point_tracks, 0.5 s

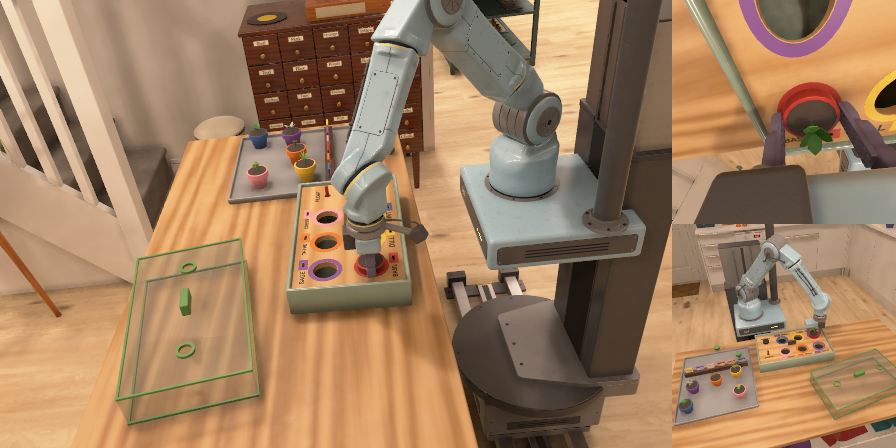R 65 82 1085, 12 81 57, 1 -57 82, 53. Base. Camera 760, -11 -81 -57
0: (364.4, 214.1, 1.017)
1: (370.9, 280.8, 1.055)
2: (369.4, 255.6, 1.115)
base: (0.000, 0.000, 0.000)

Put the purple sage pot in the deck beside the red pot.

0: (365.1, 213.4, 1.015)
1: (371.2, 283.1, 1.048)
2: (369.4, 252.7, 1.120)
